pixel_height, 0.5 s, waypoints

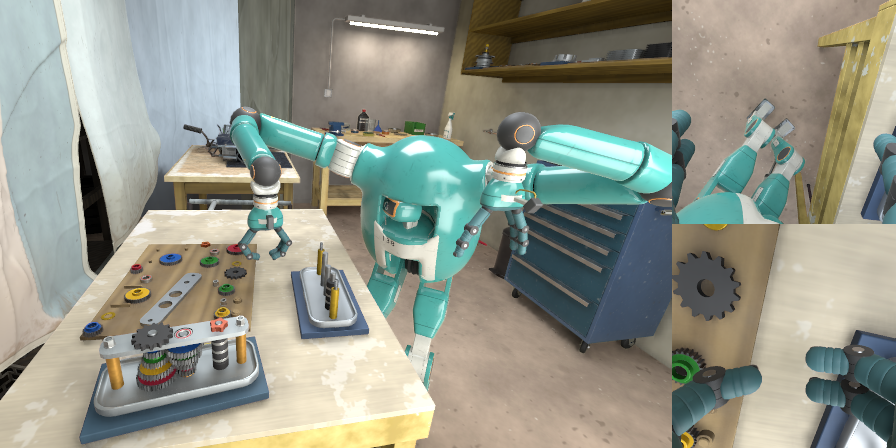R -157 432 834, -1 100 0, 89 1 46, 28, tips 0 -23 129, 12 22 131, -12 22 131. L 342 285 665, 0 100 0, -96 0 -29, 126, tips 0 75 145, 12 -74 147, -12 -74 147. Base. Camera 503, 3 36 93, 100 -7 0

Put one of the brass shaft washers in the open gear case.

R236258026500483500499t500500500i500499500m500499500 L489247218500500500500 B500500500
